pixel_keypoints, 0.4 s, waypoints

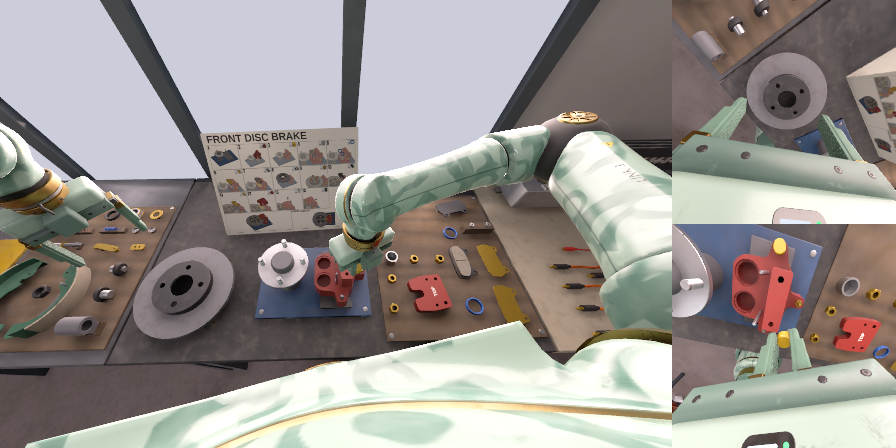R 47 93 486, 1 59 80, 87 -39 28, 17. L -438 34 434, 0 59 81, 69 -58 43, 100. Base. Head -12 54. Camera 595, 0 -59 -81

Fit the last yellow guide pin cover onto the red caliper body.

R507560520502599521509592510 L210462500307498500238555500 B500500500
